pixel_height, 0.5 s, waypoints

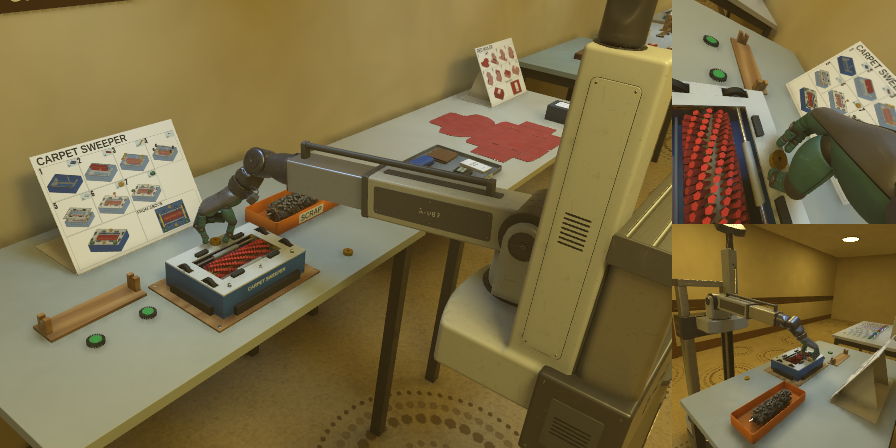R -238 826 1413, 1 100 1, -100 1 -5, 33, tips 15 24 122, 23 71 123, 6 72 123, -9 32 78, -18 32 70. Base. Camera 912, 4 48 88, 100 -8 0

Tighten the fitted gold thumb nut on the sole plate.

R214237084499373500489t500505500i500495500m500492500r500500499l500500500 B500500500
